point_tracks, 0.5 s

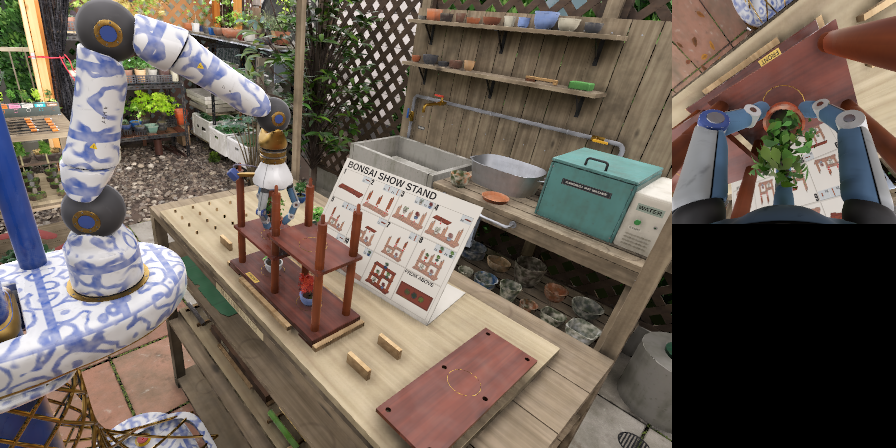R -155 -12 978, -8 89 45, 34 -40 85, 39, tips 0 -27 146, 24 13 146, -24 13 146. Base. Camera 640, 8 -89 -46
0: (272.1, 171.6, 0.924)
1: (266.0, 222.9, 0.953)
2: (277.5, 213.5, 1.003)
3: (0.000, -0.027, 0.146)
4: (0.024, 0.013, 0.146)
5: (-0.024, 0.013, 0.146)
base: (0.000, 0.000, 0.000)

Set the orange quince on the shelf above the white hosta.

0: (273.7, 181.1, 0.935)
1: (268.2, 230.0, 0.970)
2: (276.6, 223.0, 1.007)
3: (0.000, -0.018, 0.143)
4: (0.012, 0.007, 0.141)
5: (-0.013, 0.006, 0.141)
